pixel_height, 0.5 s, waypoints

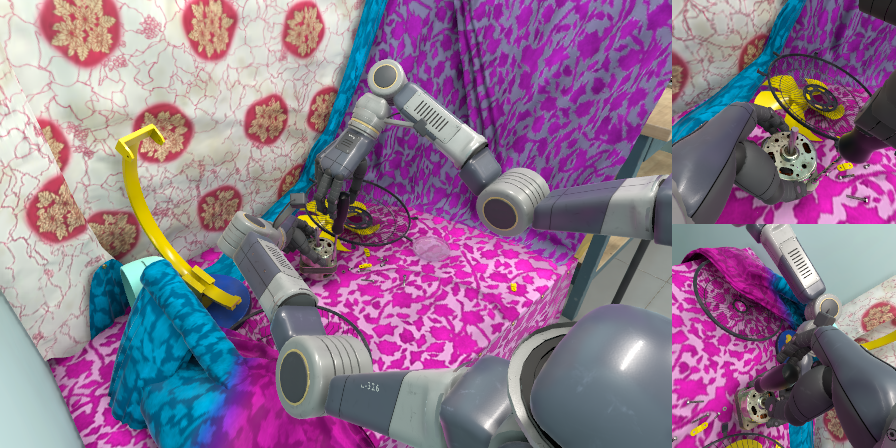R 1 483 724, -13 99 1, -65 -8 -75, 47, tips 15 16 124, 24 77 126, 6 78 125, -10 40 66, -22 40 59. L -53 614 754, 62 76 18, 28 0 -96, 68, tips 15 -6 125, 24 -88 126, 7 -89 126, -11 -43 56, -22 -42 51. Camera 675, -1 59 81, 100 2 0

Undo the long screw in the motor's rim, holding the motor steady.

R341203192488585501501t499500500i500500500m500500500r500500500l500500500 L315248060500500500485t503457491i498521498m500523495r500500500l501501501
